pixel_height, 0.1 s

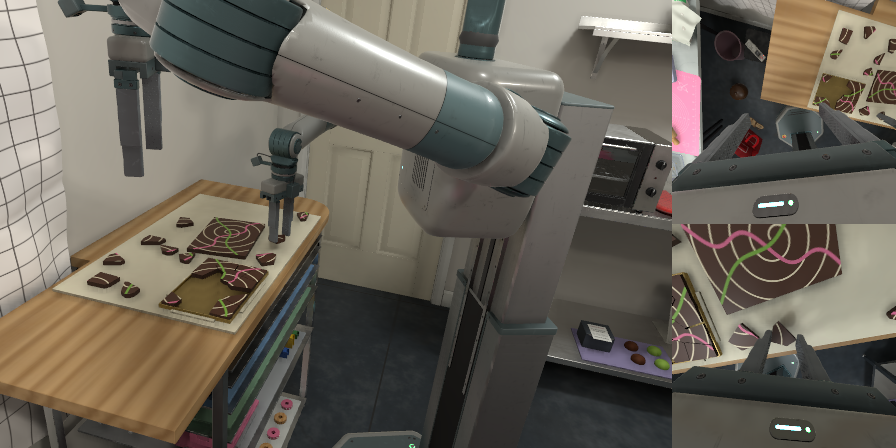R -100 581 1231, 0 100 0, 54 0 84, 45. L -265 222 708, 0 100 0, -14 0 99, 128. Base. Camera 634, 4 40 92, 100 -10 0

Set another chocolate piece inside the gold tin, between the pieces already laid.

R268235062500486500496 L144153413500500500500 B500500500
